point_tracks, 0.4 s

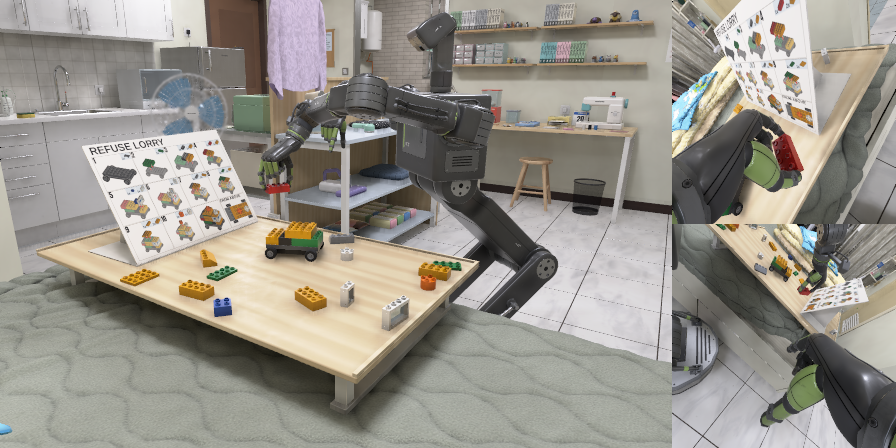R 4 -279 1762, 0 96 29, -40 27 -88, 72, tips 15 -12 123, 15 106 124, 6 44 74, -10 40 67, -22 39 60. L -172 -114 1393, 1 96 29, 89 -14 43, 38, tips 16 -11 124, 15 -83 126, 6 -45 62, -10 -43 56, -22 -42 51. Base. Camera 529, 0 -96 -29
0: (336.2, 112.8, 1.727)
1: (341.0, 144.9, 1.802)
2: (331.1, 148.1, 1.722)
3: (0.015, -0.012, 0.123)
4: (0.015, 0.106, 0.124)
5: (0.006, 0.044, 0.074)
6: (-0.010, 0.040, 0.067)
7: (-0.022, 0.039, 0.060)
10: (273.5, 141.5, 1.359)
11: (284.9, 182.3, 1.406)
12: (265.9, 184.5, 1.381)
13: (0.016, -0.011, 0.124)
14: (0.015, -0.083, 0.126)
15: (0.006, -0.045, 0.062)
16: (-0.010, -0.043, 0.056)
17: (-0.022, -0.042, 0.051)
base: (0.000, 0.000, 0.000)

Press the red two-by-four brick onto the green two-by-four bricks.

0: (336.2, 112.8, 1.727)
1: (341.0, 144.9, 1.803)
2: (331.0, 148.2, 1.722)
7: (-0.021, 0.039, 0.060)
10: (273.3, 141.4, 1.359)
11: (282.3, 182.5, 1.403)
12: (268.2, 184.1, 1.384)
13: (0.017, -0.040, 0.119)
14: (0.018, -0.053, 0.120)
17: (-0.021, -0.041, 0.051)
base: (0.022, -0.043, 0.234)
